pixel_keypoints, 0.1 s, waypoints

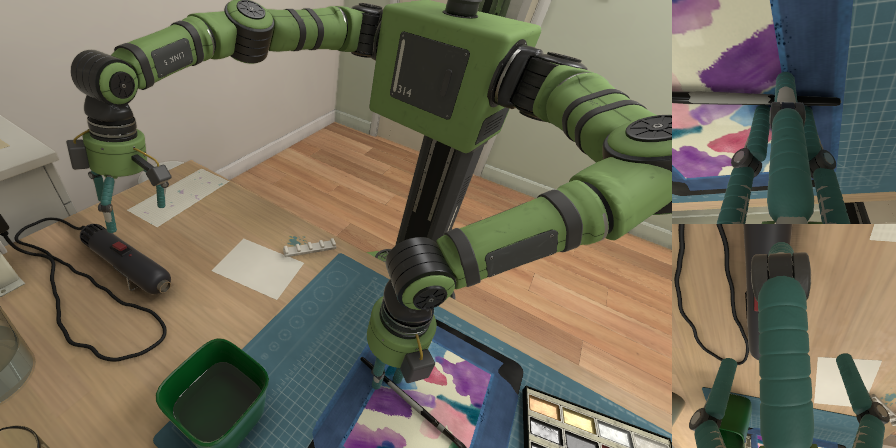R -371 -21 636, -19 82 55, -8 -57 82, 102. L 76 228 551, -8 76 65, -97 -21 13, 27. Camera 544, 8 -75 -65

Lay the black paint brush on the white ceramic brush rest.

R281388499276512500304455499 L563656503531715503564728502
